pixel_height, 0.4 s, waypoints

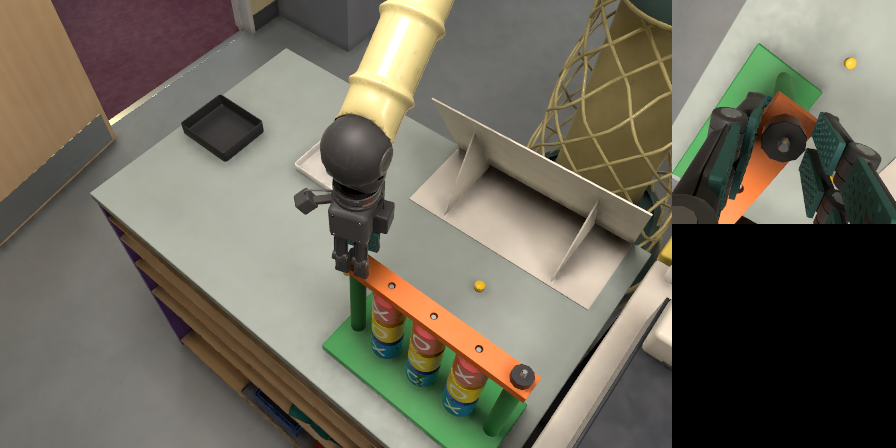R 7 774 489, 0 100 0, 37 0 93, 38. Camera 1045, -3 82 57, 100 3 0

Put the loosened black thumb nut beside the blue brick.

R357252272501599500500
